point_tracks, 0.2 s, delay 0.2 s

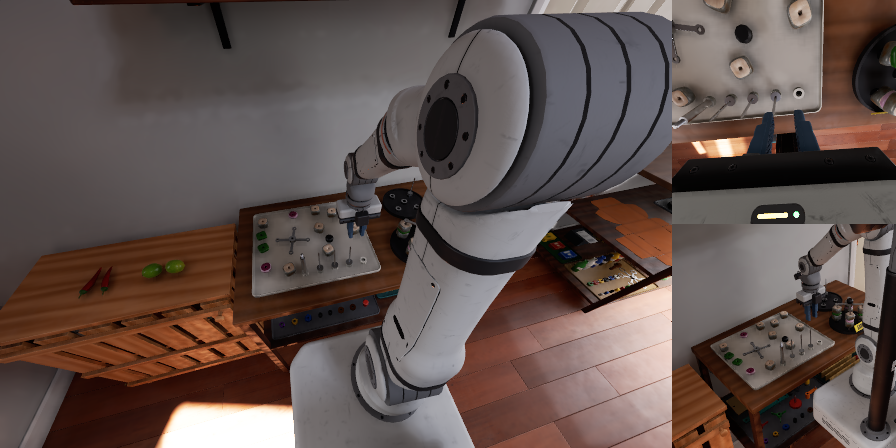R 60 25 665, 1 67 74, 98 -16 14, 24. Base. Camera 1527, 0 -67 -74
0: (357.9, 201.5, 0.576)
1: (347.9, 232.6, 0.662)
2: (362.3, 230.1, 0.669)
base: (0.000, 0.000, 0.000)

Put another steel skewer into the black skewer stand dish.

0: (352.8, 210.0, 0.576)
1: (343.2, 240.2, 0.662)
2: (357.7, 237.6, 0.668)
